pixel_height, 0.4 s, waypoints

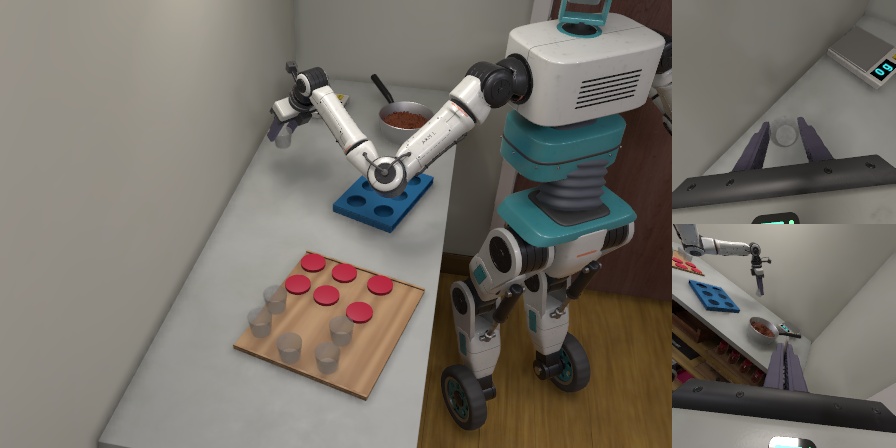R 577 866 1864, -97 24 -2, -11 -40 91, 3. L -142 979 1603, -36 82 45, 78 0 62, 51. Base. Camera 1091, 1 63 78, 100 -1 0

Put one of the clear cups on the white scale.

R530053225500500500497 L297105110500505500498 B500500500
